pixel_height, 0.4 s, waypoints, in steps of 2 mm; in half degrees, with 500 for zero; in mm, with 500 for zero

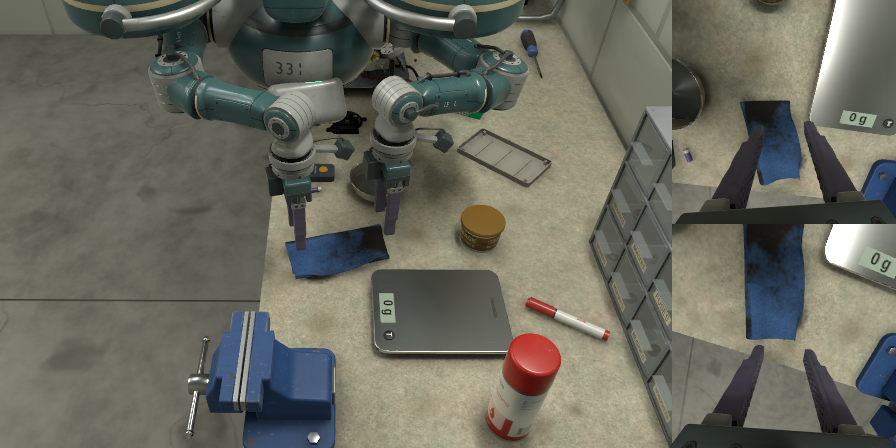R -63 734 721, 0 100 0, 24 0 -97, 47. L 84 734 756, -2 100 -1, 24 -1 -97, 47. Camera 1735, 0 71 71, 100 0 0

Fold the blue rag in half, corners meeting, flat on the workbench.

R296218514500500500513 L384203514501500500513
